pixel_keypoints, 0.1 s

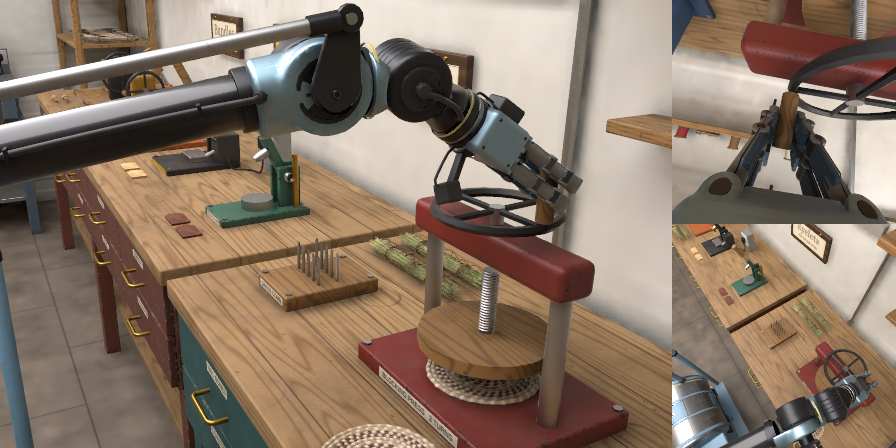R 270 -48 871, 77 42 48, -37 -32 87, 23. Camera 1479, 0 -94 -34

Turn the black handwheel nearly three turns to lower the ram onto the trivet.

R614374484684448498675441475
